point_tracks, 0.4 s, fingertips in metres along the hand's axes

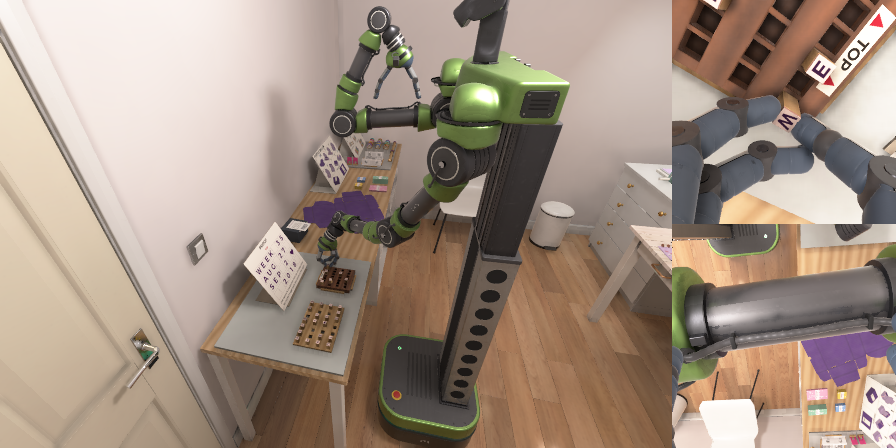R 217 -461 1116, 4 83 55, -98 -9 20, 126, tips 0 -75 146, 12 74 147, -12 74 147. L -37 185 1478, 1 84 55, -96 15 -22, 0, tips 0 13 145, 12 -11 145, -12 11 129. Base. Camera 1831, -3 -83 -56
0: (398.6, 55.1, 1.049)
1: (417.2, 93.3, 1.101)
2: (375.4, 93.0, 1.130)
3 thumb: (0.000, -0.075, 0.146)
4 index: (0.012, 0.074, 0.147)
5 middle: (-0.012, 0.074, 0.147)
10: (326.5, 241.8, 1.412)
11: (325.0, 262.7, 1.476)
12: (329.1, 261.9, 1.480)
13 thumb: (0.000, 0.013, 0.145)
14 index: (0.012, -0.011, 0.145)
15 middle: (-0.012, 0.011, 0.129)
base: (0.000, 0.000, 0.000)

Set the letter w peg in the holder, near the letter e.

0: (398.7, 55.0, 1.049)
1: (417.3, 93.3, 1.101)
2: (375.5, 93.0, 1.130)
10: (326.6, 243.1, 1.416)
11: (325.1, 263.8, 1.480)
12: (329.2, 263.1, 1.484)
13 thumb: (0.000, 0.007, 0.143)
14 index: (0.012, -0.004, 0.142)
15 middle: (-0.012, 0.012, 0.128)
